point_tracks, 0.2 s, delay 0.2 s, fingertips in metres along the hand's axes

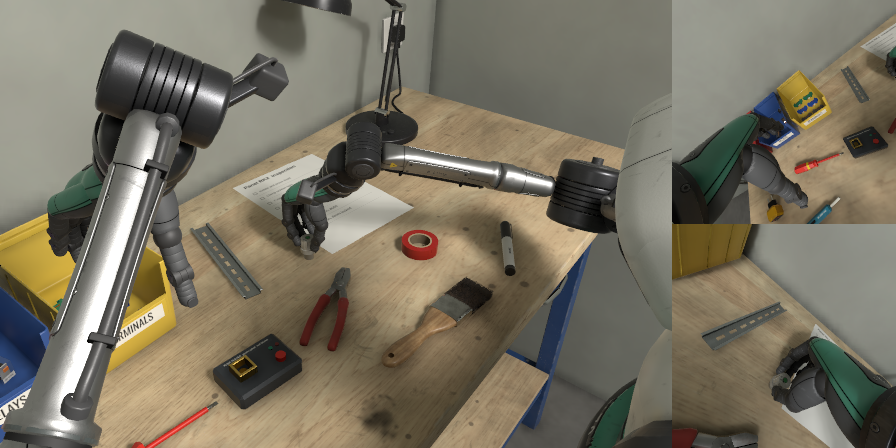R -49 27 993, 1 82 57, -77 -36 53, 17, tips 15 29 124, 21 61 126, 4 62 126, -12 56 122, -28 57 109. L -170 37 531, 1 82 57, 77 36 -53, 96, tips 15 12 123, 21 -106 124, 4 -106 125, -13 -107 122, -28 -104 102. Camera 626, -1 -82 -57
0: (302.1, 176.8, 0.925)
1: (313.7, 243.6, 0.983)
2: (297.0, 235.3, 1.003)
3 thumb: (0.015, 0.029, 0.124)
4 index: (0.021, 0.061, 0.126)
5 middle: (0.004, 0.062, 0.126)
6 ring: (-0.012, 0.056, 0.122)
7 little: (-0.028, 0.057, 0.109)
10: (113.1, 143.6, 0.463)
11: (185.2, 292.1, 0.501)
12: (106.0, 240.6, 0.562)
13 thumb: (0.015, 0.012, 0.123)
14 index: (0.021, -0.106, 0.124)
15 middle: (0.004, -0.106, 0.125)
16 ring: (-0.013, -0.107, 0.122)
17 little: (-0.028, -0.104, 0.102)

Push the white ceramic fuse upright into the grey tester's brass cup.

0: (297.4, 151.6, 0.882)
1: (306.1, 221.1, 0.945)
2: (295.8, 216.3, 0.957)
3 thumb: (0.016, 0.035, 0.123)
4 index: (0.021, 0.057, 0.125)
5 middle: (0.004, 0.058, 0.125)
6 ring: (-0.012, 0.054, 0.122)
7 little: (-0.028, 0.058, 0.109)
10: (113.0, 143.6, 0.463)
11: (185.1, 292.1, 0.501)
12: (105.9, 240.6, 0.562)
